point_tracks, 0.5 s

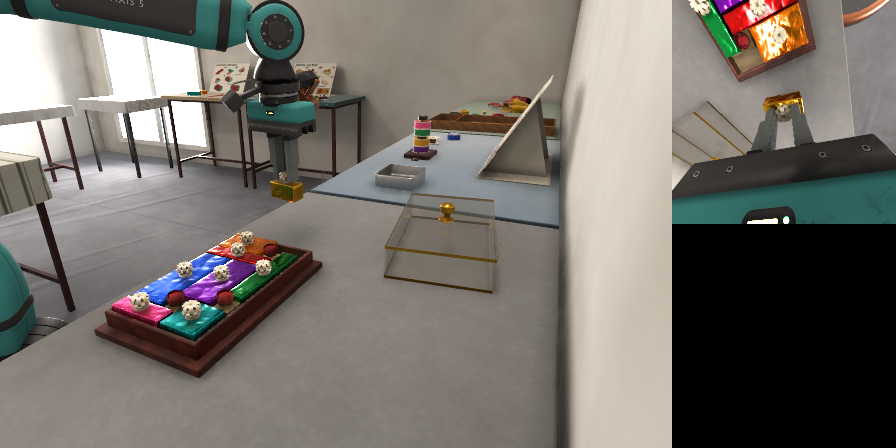R -88 -89 725, 4 91 42, -81 -22 54, 20. Camera 1137, -1 -93 -38
0: (278.4, 101.2, 0.675)
1: (293.6, 173.7, 0.714)
2: (276.3, 170.3, 0.735)

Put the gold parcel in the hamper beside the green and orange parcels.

0: (276.6, 120.1, 0.604)
1: (290.0, 197.6, 0.650)
2: (279.0, 196.0, 0.659)
